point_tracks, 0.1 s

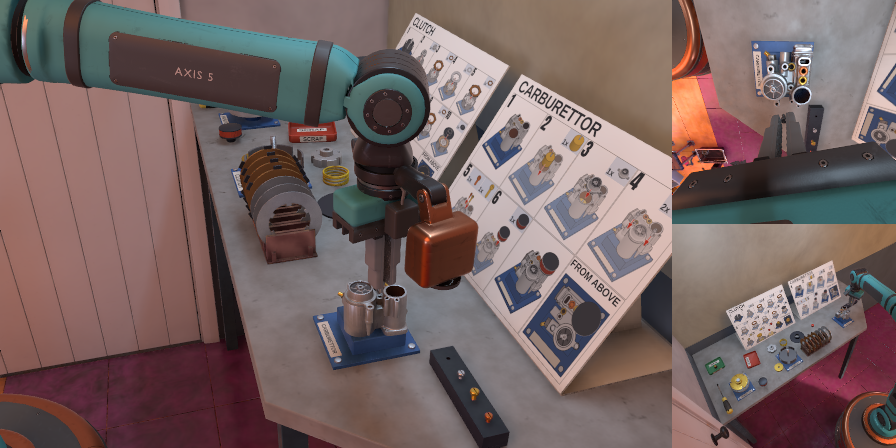R 56 62 788, 1 87 50, 87 -25 42, 8. Camera 581, 0 -87 -50
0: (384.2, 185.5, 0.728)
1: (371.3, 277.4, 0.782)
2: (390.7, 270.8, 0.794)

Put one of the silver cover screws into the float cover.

0: (372.1, 190.6, 0.735)
1: (362.5, 280.0, 0.791)
2: (377.1, 276.0, 0.799)
